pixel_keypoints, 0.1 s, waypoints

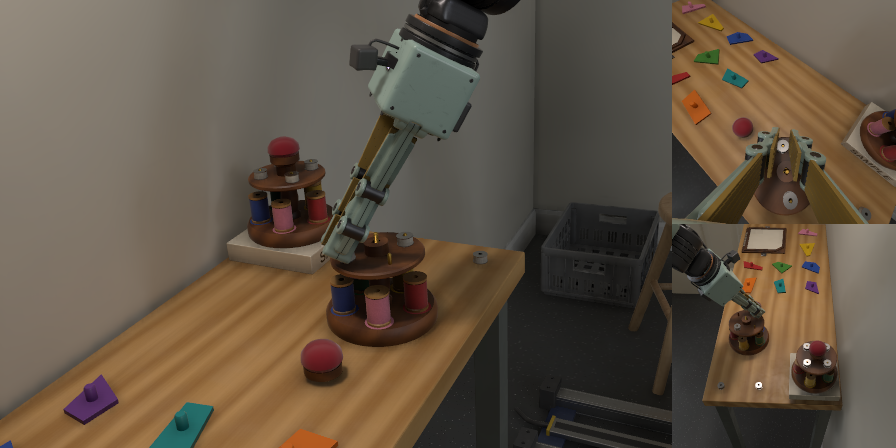R 7 15 890, -43 85 31, -9 -39 92, 18. Camera 487, -9 -91 -39

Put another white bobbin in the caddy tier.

R550385500508530495504505505
